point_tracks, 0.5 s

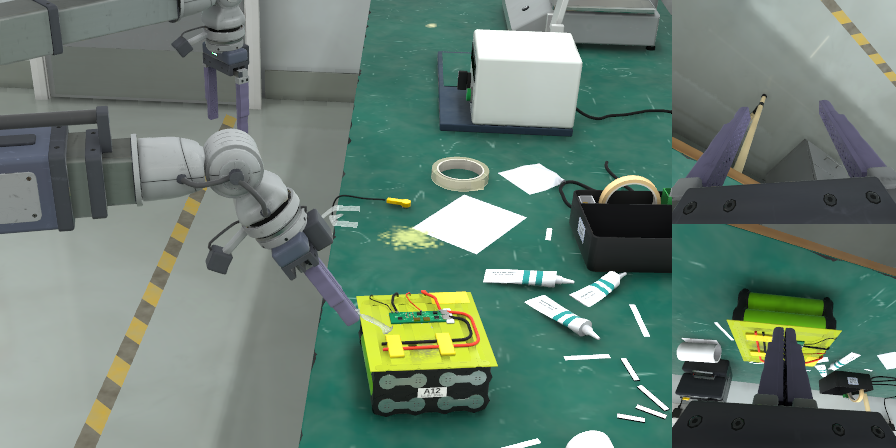R 14 104 1177, 53 71 46, -10 -49 87, 1. L -192 -184 1754, -2 87 49, -65 -38 66, 80. Camera 1525, 1 -87 -49
0: (291.4, 239.6, 1.121)
1: (347.7, 315.8, 1.168)
2: (345.8, 305.9, 1.186)
10: (223.9, 54.5, 1.695)
11: (210.5, 110.4, 1.787)
12: (243.2, 128.2, 1.722)

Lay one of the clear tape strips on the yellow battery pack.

0: (291.0, 235.0, 1.118)
1: (354.9, 306.6, 1.163)
2: (353.0, 297.0, 1.181)
10: (223.9, 54.5, 1.695)
11: (210.6, 110.4, 1.787)
12: (243.3, 128.3, 1.722)
